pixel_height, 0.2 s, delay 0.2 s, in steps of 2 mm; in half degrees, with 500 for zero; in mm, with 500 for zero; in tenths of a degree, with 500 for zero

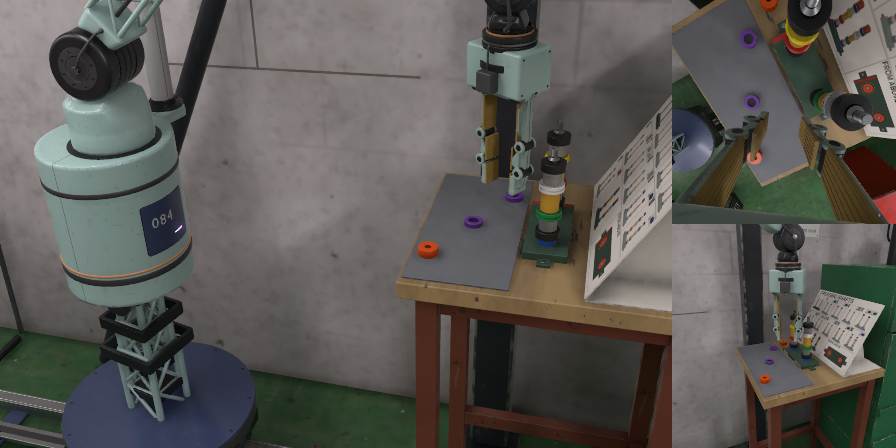R 266 651 1302, 1 100 0, 60 -1 -80, 52. Base. Camera 1653, -3 49 87, 100 5 0

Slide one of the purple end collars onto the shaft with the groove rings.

R478189473500475501500 B500500500
